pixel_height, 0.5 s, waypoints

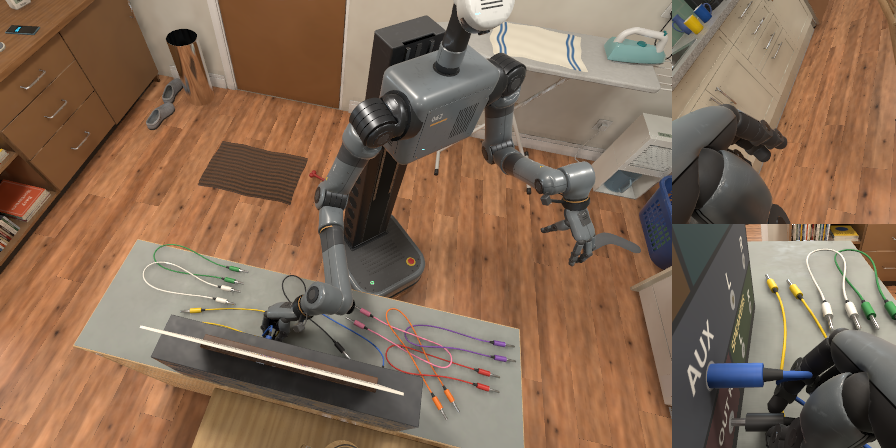R -127 1033 258, -20 83 -53, -84 13 52, 0, tips 15 35 123, 25 59 125, 6 43 68, -13 41 60. L 709 911 509, 0 100 0, -50 0 87, 96, tips 17 13 122, 29 -106 123, 6 -107 125, -18 -107 121. Base. Camera 1076, 4 85 52, 100 -5 0

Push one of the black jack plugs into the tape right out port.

R273336041500501498507t503495500i501504500m500501507r500499506 L559244165 B500500500
